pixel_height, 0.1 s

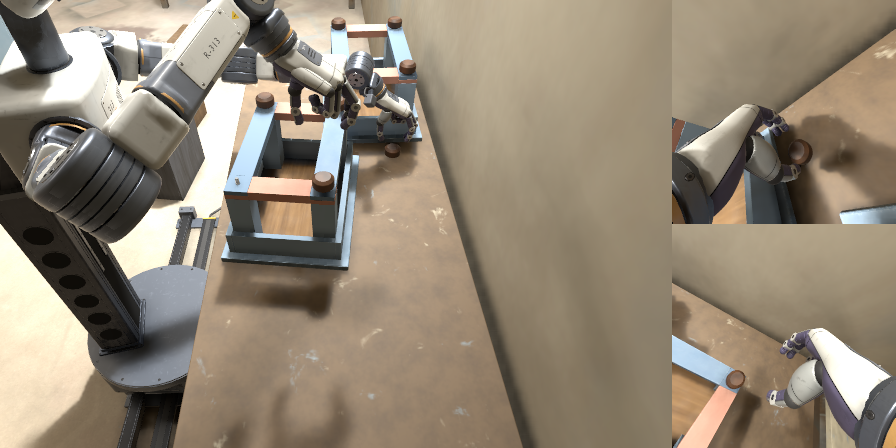R -27 432 650, 0 100 0, 100 0 -9, 62, tips 15 8 125, 23 85 126, 6 85 125, -10 40 66, -21 39 60. L 158 758 1048, 0 100 0, -100 0 -5, 56, tips 15 -11 124, 24 -82 126, 6 -82 125, -10 -40 67, -21 -39 60. Camera 821, -1 73 68, 100 1 0

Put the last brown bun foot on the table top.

R321117390500500500501t500500500i500500500m500501500r500500499l501500499 L393136061500500500500t500500500i500500500m500499500r500500500l500501499
